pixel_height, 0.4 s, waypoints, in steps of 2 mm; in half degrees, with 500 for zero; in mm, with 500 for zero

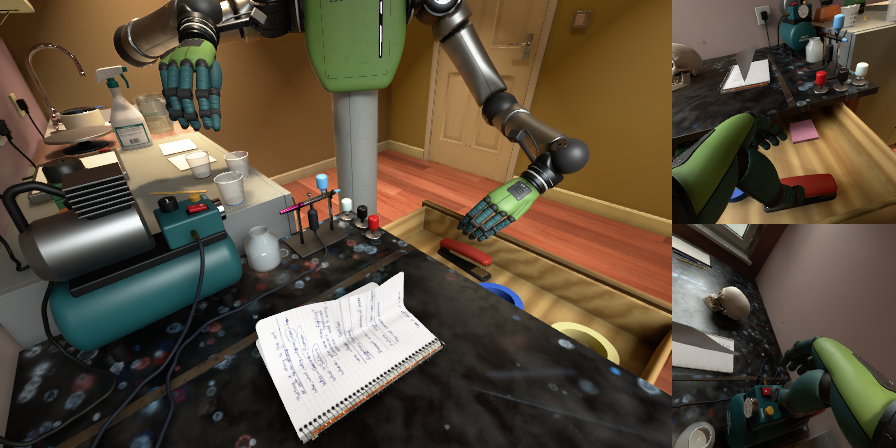R -211 115 516, 2 96 -28, 8 -29 -96, 34, tips 18 36 125, 21 85 125, 4 85 125, -12 86 122, -27 84 111. L 297 401 617, -39 87 30, 75 11 65, 67, tips 15 -6 124, 21 -88 126, 4 -88 125, -12 -89 122, -27 -91 109. Camera 1189, -3 53 85, 100 6 0

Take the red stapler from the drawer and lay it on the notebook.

R201117538500501500499t500500500i500501500m500500500r500500500l500501500 L468229380500505502501t500500500i500500500m500500500r500500500l500500500
